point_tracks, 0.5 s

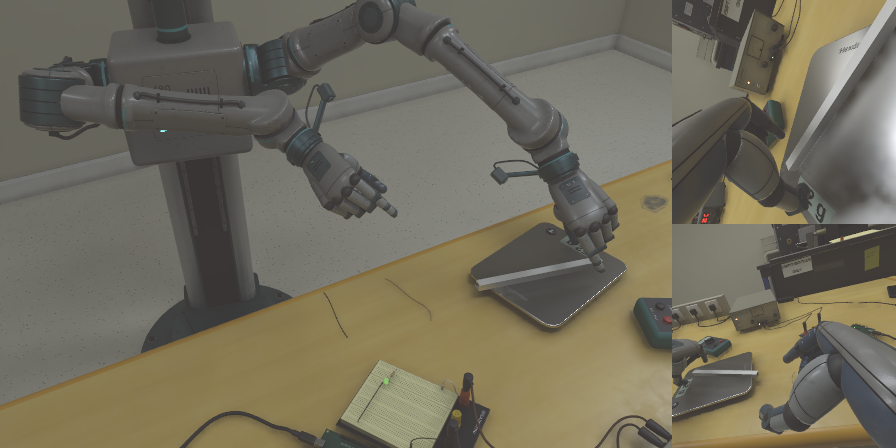R 77 -40 923, 80 43 41, 14 53 -84, 36, tips 15 10 122, 15 85 123, 6 36 87, -9 31 78, -18 33 70. L 411 47 961, 44 73 53, -15 -52 84, 38, tips 15 -6 121, 15 -85 123, 7 -34 80, -8 -29 73, -18 -31 65. Camera 1431, -1 -79 -61
0: (321.8, 161.4, 0.873)
1: (380.1, 189.3, 0.946)
2: (387.7, 206.7, 0.899)
3: (0.015, 0.010, 0.122)
4: (0.015, 0.085, 0.123)
5: (0.006, 0.036, 0.087)
6: (-0.009, 0.031, 0.078)
7: (-0.018, 0.033, 0.070)
10: (569.6, 196.2, 0.898)
11: (577.6, 241.7, 0.986)
12: (595.6, 261.7, 0.936)
13: (0.015, -0.006, 0.121)
14: (0.015, -0.085, 0.123)
15: (0.007, -0.034, 0.080)
16: (-0.008, -0.029, 0.073)
17: (-0.018, -0.031, 0.065)

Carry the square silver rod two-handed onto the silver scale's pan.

0: (321.5, 161.2, 0.873)
1: (379.9, 189.2, 0.946)
2: (387.5, 206.5, 0.899)
3: (0.015, 0.009, 0.122)
5: (0.006, 0.036, 0.086)
10: (563.7, 141.1, 0.877)
11: (572.8, 192.9, 0.964)
12: (590.3, 210.1, 0.916)
13: (0.015, -0.010, 0.122)
15: (0.006, -0.036, 0.086)
16: (-0.008, -0.031, 0.078)
17: (-0.018, -0.033, 0.069)
